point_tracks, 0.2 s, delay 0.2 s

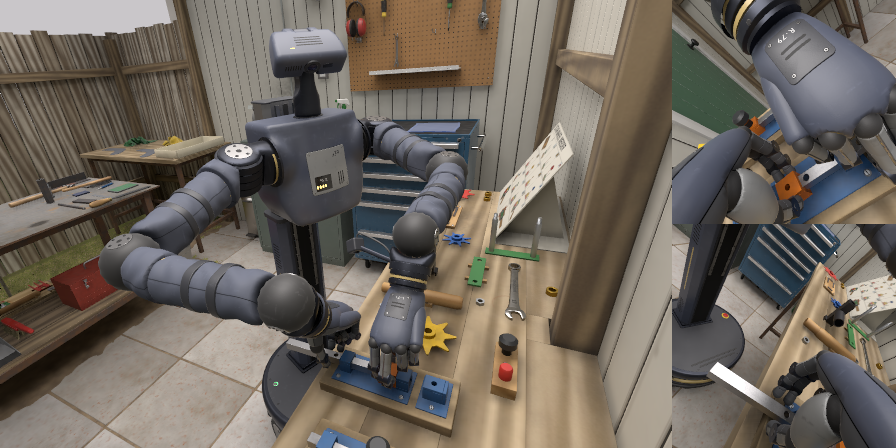R -9 227 612, 11 89 44, 44 -44 79, 24, tips 15 27 125, 24 66 125, 6 66 126, -10 40 65, -21 38 58. L 85 234 562, 9 91 41, 45 -40 80, 20, tips 17 -28 124, 23 -63 126, 6 -62 125, -10 -43 56, -22 -42 51. Base. Camera 508, -8 -90 -42
0: (321.4, 296.7, 0.560)
1: (324.2, 360.3, 0.595)
2: (335.5, 342.2, 0.630)
3: (0.015, 0.027, 0.125)
4: (0.024, 0.066, 0.125)
5: (0.006, 0.066, 0.126)
6: (-0.010, 0.040, 0.065)
7: (-0.021, 0.038, 0.058)
10: (385.5, 307.8, 0.512)
11: (391.4, 358.6, 0.578)
12: (383.4, 376.7, 0.546)
13: (0.017, -0.028, 0.124)
14: (0.023, -0.063, 0.126)
15: (0.006, -0.062, 0.125)
16: (-0.010, -0.043, 0.056)
17: (-0.022, -0.042, 0.051)
base: (0.000, 0.000, 0.000)

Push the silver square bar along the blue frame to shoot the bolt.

0: (279.6, 288.4, 0.597)
1: (293.1, 351.5, 0.621)
2: (305.6, 334.7, 0.657)
5: (0.006, 0.067, 0.126)
6: (-0.010, 0.041, 0.066)
7: (-0.021, 0.039, 0.059)
10: (385.8, 307.9, 0.511)
11: (389.9, 361.5, 0.571)
12: (384.9, 373.0, 0.551)
13: (0.017, -0.047, 0.118)
14: (0.022, -0.052, 0.123)
15: (0.006, -0.053, 0.121)
